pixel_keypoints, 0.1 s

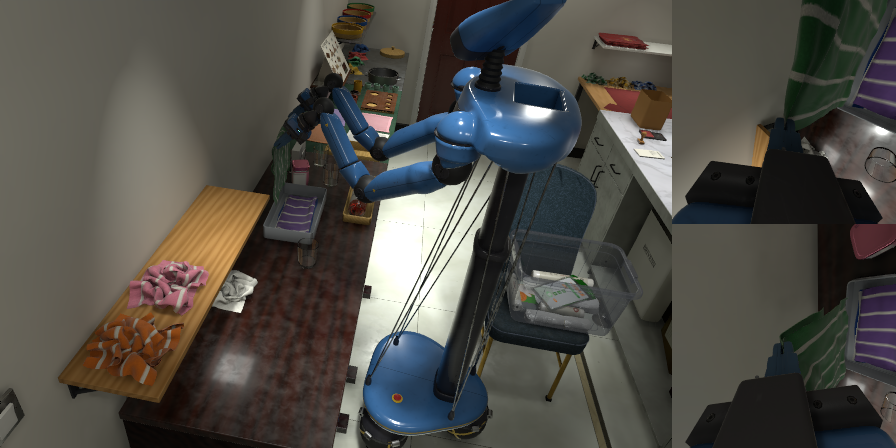R -179 -441 2076, -76 48 44, 64 67 37, 3. L -211 -293 1863, -75 48 45, 65 67 36, 3. Base. Camera 1247, 7 -82 -57

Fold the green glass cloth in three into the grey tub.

R477313501453334499458344502 L465353501445385502439375499 B500500500
